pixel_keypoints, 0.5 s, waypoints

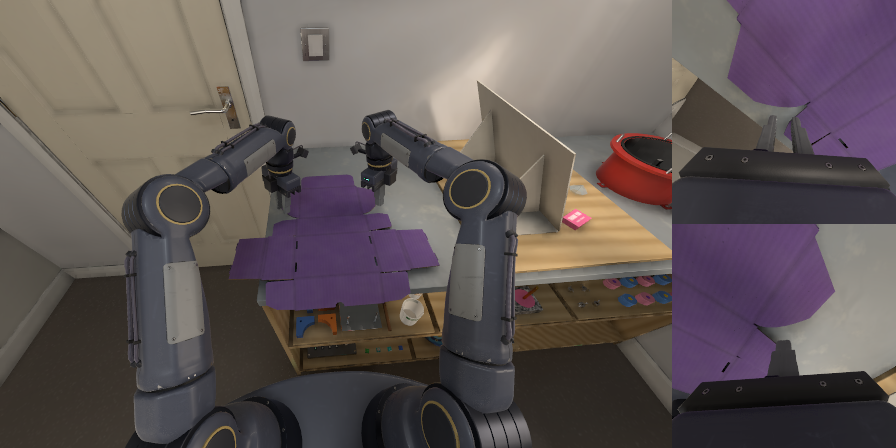R 131 -70 755, 11 74 67, 67 -55 50, 0. L -156 -51 741, -8 74 67, 73 50 -46, 20. Base. Head -4 48. Camera 559, 0 -67 -74

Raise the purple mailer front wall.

R544446358536501387544493389 L469433442483504418475462502 B500500500
